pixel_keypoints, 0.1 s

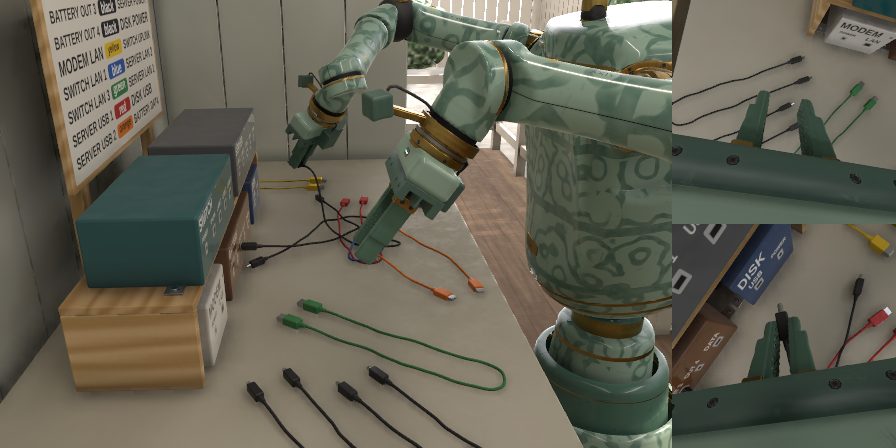R -75 -128 1253, -42 62 67, 66 -30 69, 11. L 34 21 679, -55 77 31, -1 -38 93, 30. Base. Camera 1324, -2 -92 -39

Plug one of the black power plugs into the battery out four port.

R489363479456435470461431466 L596394500 B500500500
